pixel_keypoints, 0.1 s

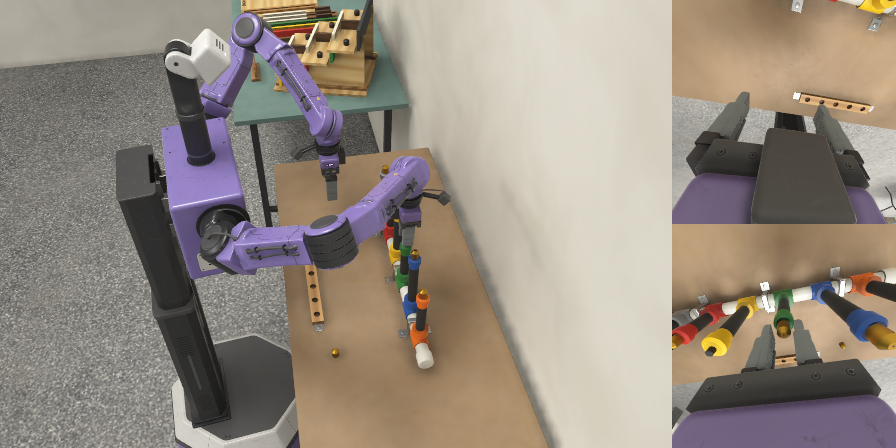R 180 32 1590, 4 72 69, 13 68 -72, 29. L -17 -112 1752, 4 72 69, 13 68 -72, 94. Base. Camera 2146, -4 -72 -69

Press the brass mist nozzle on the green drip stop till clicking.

R570457492 L491389500 B500500500
